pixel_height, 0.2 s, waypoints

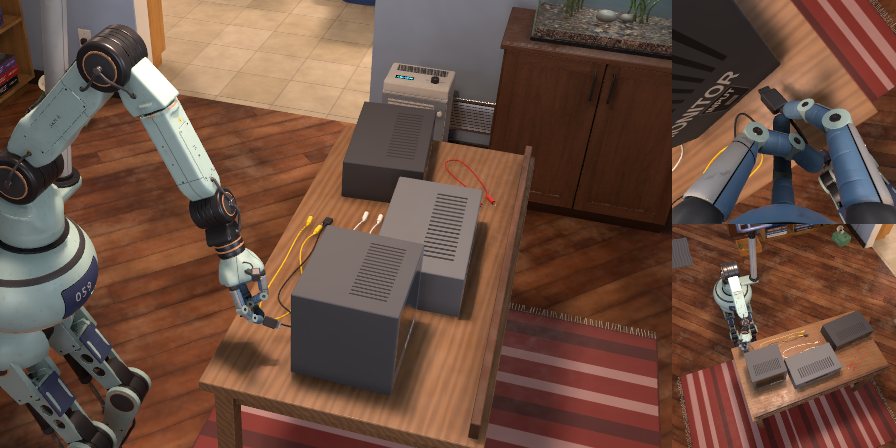R -119 1194 1322, 38 88 -28, -93 36 -10, 13, tips 0 28 100, 10 2 145, -5 0 142. Base. Camera 1307, 2 58 81, 100 -3 0

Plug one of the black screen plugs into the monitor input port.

R261308115483501501487i489499495m512498493
